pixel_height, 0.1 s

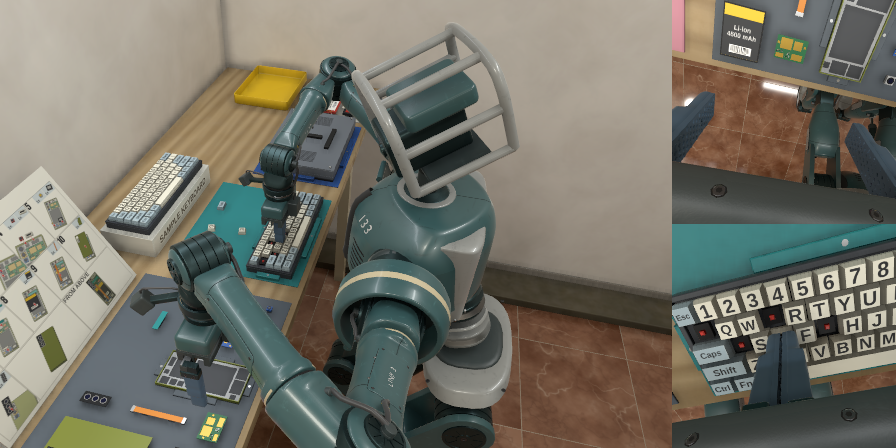R -94 841 969, 0 100 0, 23 0 97, 0. L -149 683 495, 0 100 0, 22 0 98, 110. Base. Camera 887, 3 64 77, 100 -4 0

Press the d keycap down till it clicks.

R279235047500500500499 B500500500
